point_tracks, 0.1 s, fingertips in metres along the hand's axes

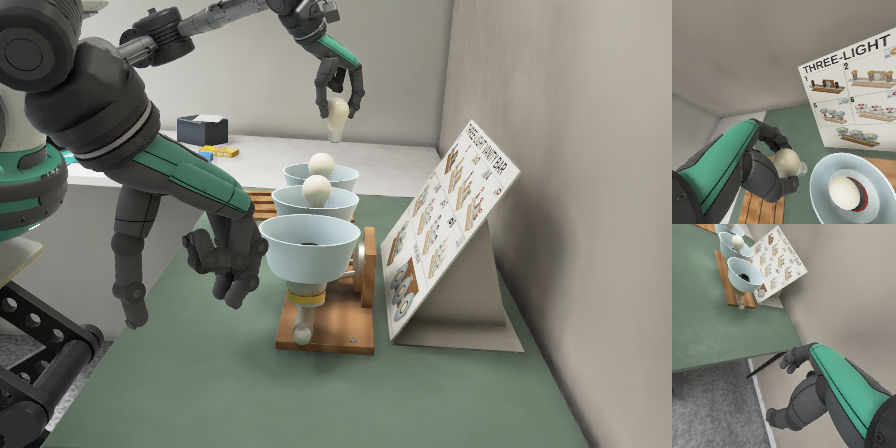R -114 55 548, -5 96 29, 75 -15 64, 62, tips 14 8 124, 23 85 125, 6 85 126, -10 40 66, -22 39 60. L 3 -201 1288, -7 95 30, -82 12 -56, 34, tips 15 -21 124, 24 -69 126, 6 -70 125, -10 -42 57, -22 -42 51. Base. Camera 457, 6 -95 -30
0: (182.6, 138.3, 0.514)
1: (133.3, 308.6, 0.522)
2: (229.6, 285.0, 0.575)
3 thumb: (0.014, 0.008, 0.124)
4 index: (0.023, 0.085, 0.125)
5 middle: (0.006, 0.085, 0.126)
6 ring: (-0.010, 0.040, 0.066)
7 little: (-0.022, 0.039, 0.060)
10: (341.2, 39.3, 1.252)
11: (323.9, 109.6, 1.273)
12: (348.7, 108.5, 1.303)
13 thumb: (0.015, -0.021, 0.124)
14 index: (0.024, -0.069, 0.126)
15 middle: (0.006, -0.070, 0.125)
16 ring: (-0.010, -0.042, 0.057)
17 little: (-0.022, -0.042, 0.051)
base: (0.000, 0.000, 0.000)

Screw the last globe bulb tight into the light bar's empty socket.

0: (182.5, 138.8, 0.513)
1: (133.0, 309.1, 0.522)
2: (229.6, 285.3, 0.575)
3 thumb: (0.015, 0.008, 0.124)
6 ring: (-0.010, 0.041, 0.065)
7 little: (-0.021, 0.039, 0.060)
10: (339.4, 36.9, 1.195)
11: (325.7, 110.5, 1.219)
12: (343.1, 109.4, 1.244)
13 thumb: (0.016, -0.038, 0.120)
14 index: (0.023, -0.059, 0.123)
15 middle: (0.006, -0.061, 0.122)
17 little: (-0.021, -0.041, 0.052)
